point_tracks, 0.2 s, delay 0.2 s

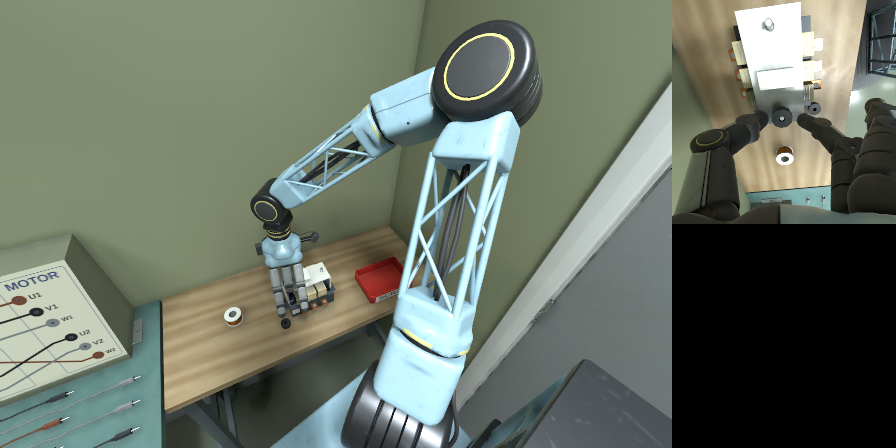R -142 159 843, 0 77 64, 27 62 -74, 39, tips 0 -34 176, 30 110 168, 0 29 178, -30 110 168. Camera 1648, 0 -75 -66
0: (281.2, 248.2, 0.766)
1: (284.8, 269.8, 0.865)
2: (287.7, 285.1, 0.821)
3: (0.000, -0.034, 0.176)
4: (0.030, 0.110, 0.168)
5: (0.000, 0.029, 0.178)
6: (-0.030, 0.110, 0.168)

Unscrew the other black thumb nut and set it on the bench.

0: (281.9, 246.8, 0.763)
1: (292.7, 269.5, 0.860)
2: (279.4, 282.6, 0.822)
3: (0.000, -0.032, 0.176)
4: (0.030, 0.124, 0.157)
6: (-0.030, 0.124, 0.158)
